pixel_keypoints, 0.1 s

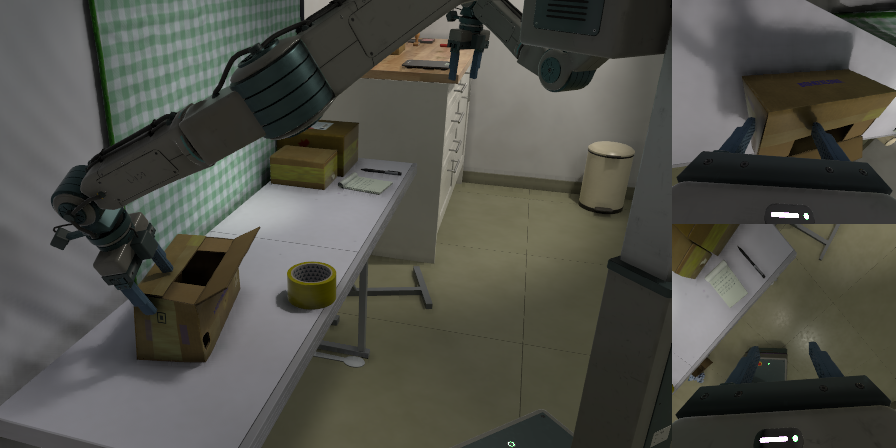R 353 -413 1673, -7 90 43, 83 -18 52, 70. L -300 104 1010, 32 70 64, 10 -70 71, 81. Camera 626, 1 -91 -41

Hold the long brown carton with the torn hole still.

R632226493612292495630290495 L305498559349541549330601556
